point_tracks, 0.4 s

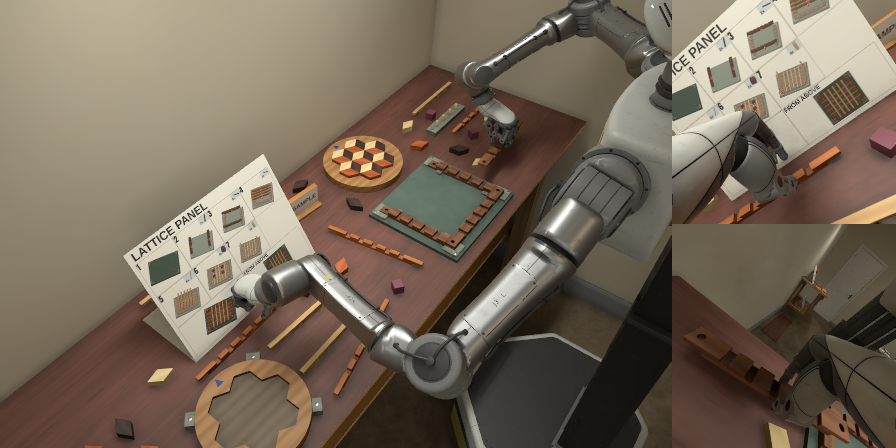R 491 -244 1750, 6 72 69, 82 36 -44, 10, tips 16 32 133, 17 69 135, 7 48 69, -11 46 61. L -182 198 1363, -2 68 74, 78 47 -41, 15, tips 15 -29 134, 16 -72 136, 7 -47 81, -11 -44 72. Base. Camera 1966, -2 -70 -71
0: (504.5, 107.3, 1.666)
1: (494.2, 140.0, 1.756)
2: (503.7, 143.0, 1.743)
3: (0.016, 0.032, 0.133)
4: (0.017, 0.069, 0.135)
5: (0.007, 0.048, 0.069)
6: (-0.011, 0.046, 0.061)
10: (252.5, 276.5, 1.274)
11: (262.2, 311.8, 1.356)
12: (251.4, 304.0, 1.370)
13: (0.015, -0.029, 0.134)
14: (0.016, -0.072, 0.136)
15: (0.007, -0.047, 0.081)
16: (-0.011, -0.044, 0.072)
base: (0.000, 0.000, 0.000)

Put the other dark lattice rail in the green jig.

0: (476.1, 116.5, 1.637)
1: (468.6, 149.9, 1.724)
2: (474.8, 152.0, 1.715)
3: (0.020, 0.074, 0.113)
4: (0.026, 0.025, 0.111)
5: (0.007, 0.048, 0.068)
6: (-0.011, 0.046, 0.060)
10: (252.6, 276.6, 1.274)
11: (262.4, 312.0, 1.355)
12: (251.5, 304.1, 1.369)
14: (0.016, -0.073, 0.135)
15: (0.007, -0.047, 0.080)
base: (0.000, 0.000, 0.001)
